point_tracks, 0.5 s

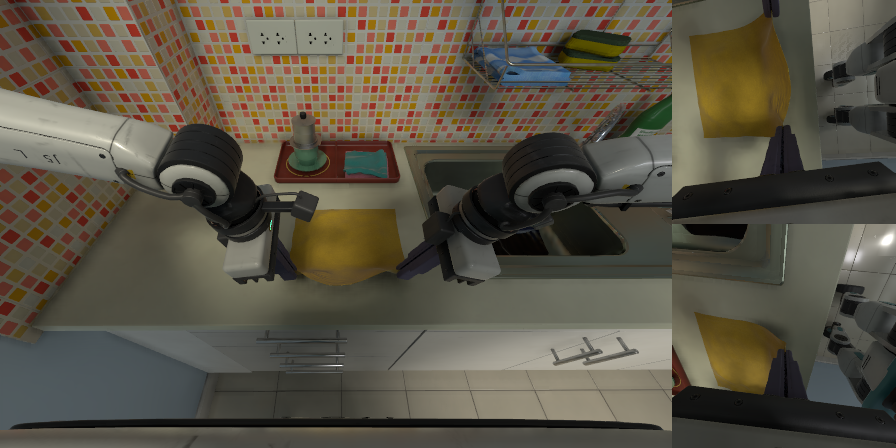R 127 86 443, -30 52 80, -5 83 -56, 2. L -87 88 443, 15 55 82, 5 82 -56, 2. Base. Head 0 50. Camera 470, 0 -64 -77
0: (448.0, 239.2, 0.347)
1: (403.6, 264.4, 0.449)
2: (404.9, 275.5, 0.437)
10: (261.4, 238.2, 0.344)
11: (287.4, 276.3, 0.437)
12: (288.0, 265.3, 0.449)
base: (0.000, 0.000, 0.000)
head: (0.001, 0.876)

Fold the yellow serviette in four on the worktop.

0: (447.5, 228.6, 0.352)
1: (403.8, 256.6, 0.454)
2: (405.2, 267.8, 0.441)
10: (262.3, 227.3, 0.348)
11: (287.6, 268.6, 0.439)
12: (288.3, 257.4, 0.452)
head: (0.001, 0.879)
